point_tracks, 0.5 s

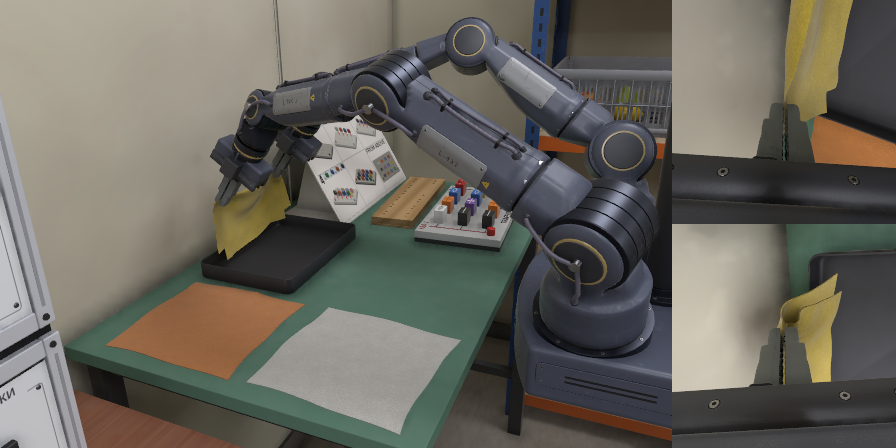R -137 -122 1379, -48 69 54, 76 64 -14, 2. L -227 -52 1218, -48 69 54, 76 63 -14, 2. Base. Camera 550, -4 -93 -37
0: (298.6, 129.2, 1.314)
1: (271.3, 166.7, 1.381)
2: (278.6, 172.8, 1.378)
10: (245.8, 152.2, 1.153)
11: (226.4, 200.6, 1.216)
12: (218.3, 193.7, 1.220)
base: (0.000, 0.000, 0.000)

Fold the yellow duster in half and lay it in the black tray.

0: (294.8, 146.3, 1.333)
1: (268.2, 182.5, 1.400)
2: (275.1, 188.3, 1.397)
10: (242.4, 170.8, 1.172)
11: (223.1, 217.3, 1.236)
12: (215.5, 210.7, 1.239)
base: (0.000, 0.000, -0.001)
